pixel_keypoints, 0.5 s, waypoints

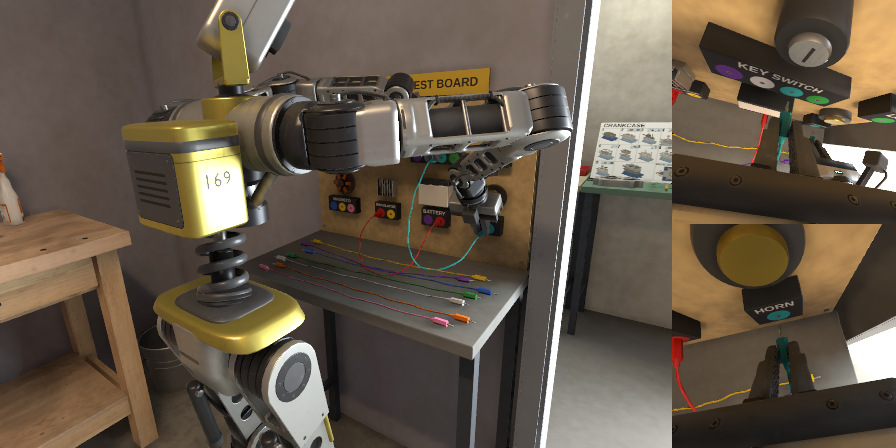R 368 15 1040, 40 63 67, 78 15 -60, 12. L 251 -176 1070, 50 64 58, 77 -3 -64, 13. Base. Camera 461, -5 -95 -29

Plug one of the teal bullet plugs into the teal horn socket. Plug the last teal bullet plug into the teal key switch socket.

R637458508642504503650506511 L579343506600396510593397502
